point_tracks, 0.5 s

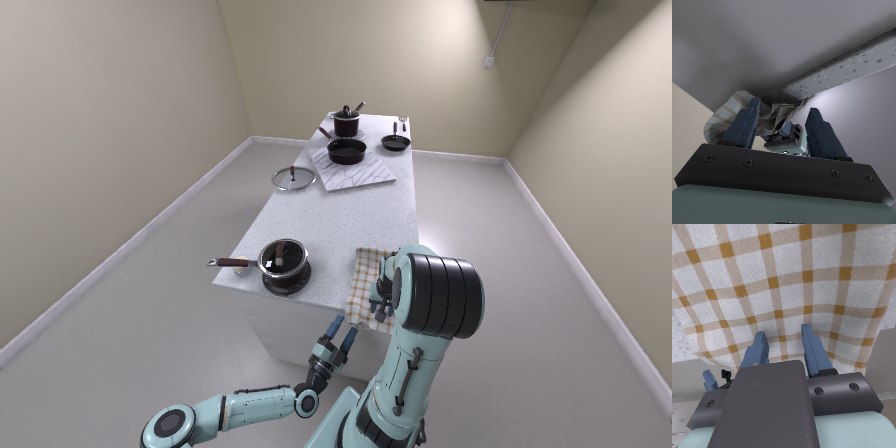R 149 278 731, 0 72 69, 98 14 -15, 45. L 34 328 724, 54 -67 52, -63 -72 -27, 59. Camera 1623, 0 -72 -69
0: (386.4, 289.4, 0.647)
1: (370.7, 306.4, 0.735)
2: (390.7, 310.3, 0.726)
10: (324.7, 361.1, 0.662)
11: (337.8, 317.0, 0.713)
12: (353.0, 331.7, 0.735)

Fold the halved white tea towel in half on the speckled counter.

0: (386.2, 289.9, 0.648)
1: (370.6, 307.0, 0.736)
2: (390.6, 310.8, 0.726)
10: (327.3, 356.1, 0.669)
11: (339.8, 312.7, 0.720)
12: (354.9, 327.3, 0.742)
